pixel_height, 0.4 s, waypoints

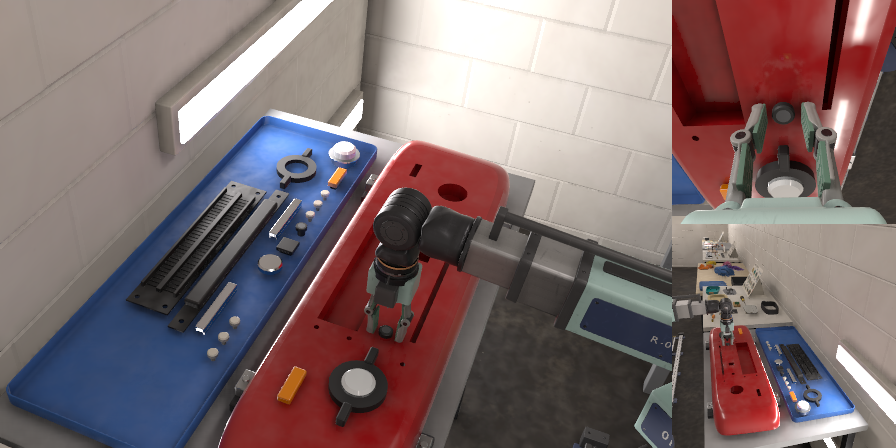R 139 924 855, 0 100 0, 93 0 -37, 36. Base. Camera 1006, 4 64 77, 100 -6 0

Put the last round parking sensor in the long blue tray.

R386326082500500500467
